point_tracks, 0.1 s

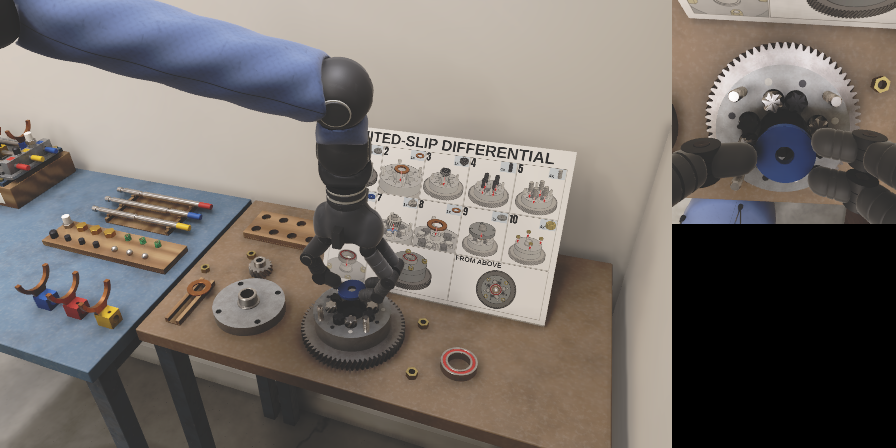R 26 109 940, 6 81 58, 92 18 -34, 37, tips 0 -31 158, 15 29 160, -15 29 160. Base. Camera 1524, -6 -82 -57
0: (347.5, 230.4, 0.870)
1: (335.0, 284.6, 0.950)
2: (366.8, 292.1, 0.930)
3: (0.000, -0.031, 0.158)
4: (0.015, 0.029, 0.160)
5: (-0.015, 0.029, 0.160)
base: (0.000, 0.000, 0.000)

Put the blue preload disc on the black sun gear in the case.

0: (347.5, 230.4, 0.872)
1: (339.2, 285.8, 0.948)
2: (362.7, 291.1, 0.934)
3: (0.000, -0.028, 0.158)
4: (0.015, 0.026, 0.159)
5: (-0.015, 0.028, 0.159)
base: (0.000, 0.000, 0.001)
